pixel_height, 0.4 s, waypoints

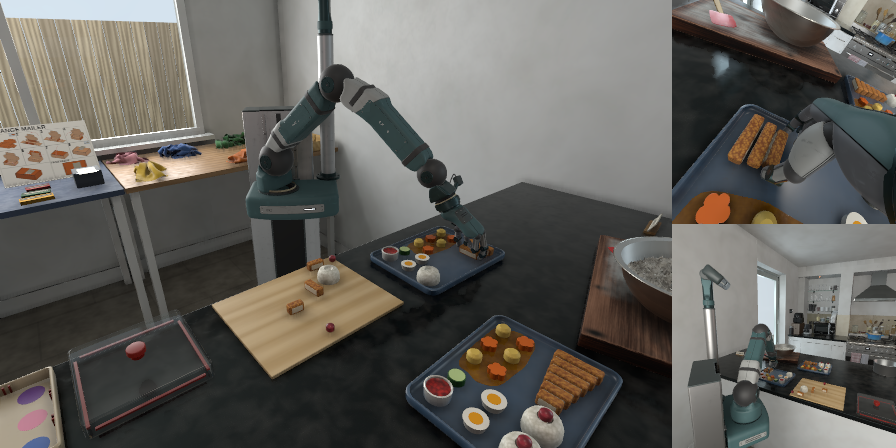R 357 494 902, 20 95 25, 53 11 -84, 38, tips 15 10 124, 15 82 125, 7 43 69. Base. Camera 523, -1 42 91, 100 1 0

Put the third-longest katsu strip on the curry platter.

R469249029500500500503t500498500i500502500m500500501 B500500500
